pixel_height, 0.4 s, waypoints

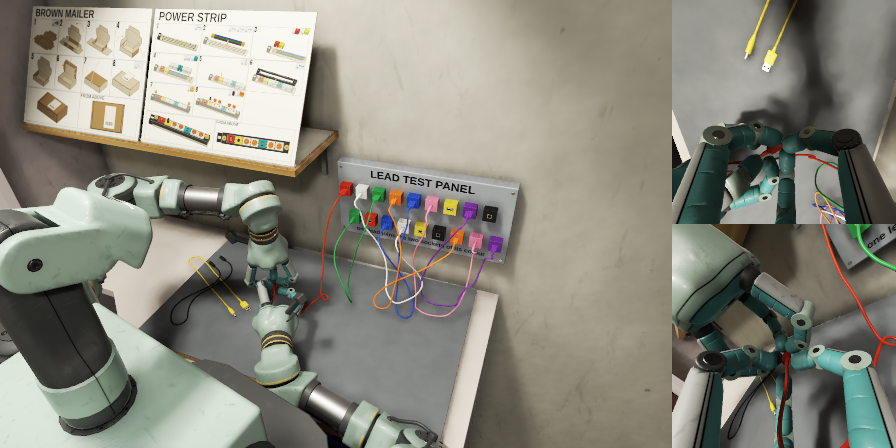R -178 682 761, -16 -2 99, 34 94 7, 19, tips 0 -17 133, 15 8 133, -15 9 132. L -179 686 786, -1 99 14, -9 -14 99, 6, tips 0 7 129, 13 -4 132, -13 -3 131. Base. Camera 799, -3 56 83, 100 6 0

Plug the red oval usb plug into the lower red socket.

R273287114500500500498t500502500i498499500m501499500 L273282113500500500494t500500500i492501496m508501495
